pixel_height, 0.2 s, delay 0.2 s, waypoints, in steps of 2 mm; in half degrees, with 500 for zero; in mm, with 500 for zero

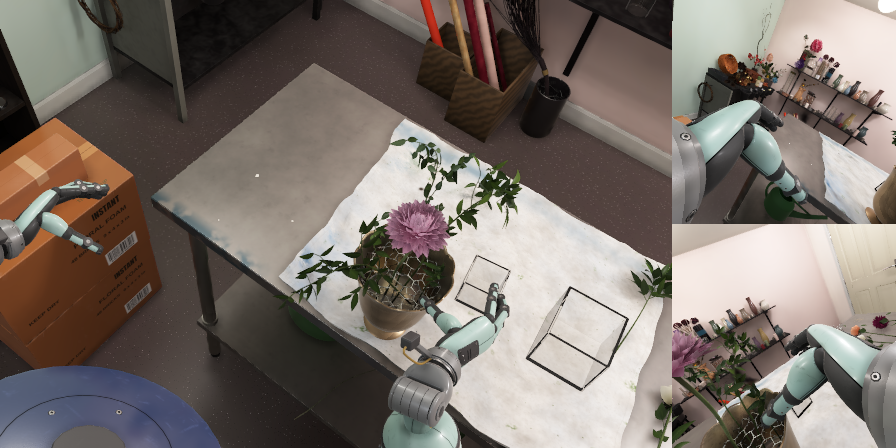R 288 919 505, -2 41 91, 98 -19 11, 96, tips 15 -12 123, 21 106 124, 4 106 125, -13 107 122. L -330 951 648, 87 46 14, 10 12 -99, 96, tips 15 12 123, 21 -106 124, 4 -106 125, -13 -107 122. Camera 2093, 7 82 57, 100 -9 0

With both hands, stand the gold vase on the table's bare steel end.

R459317573500492504500 L151230557494512497500
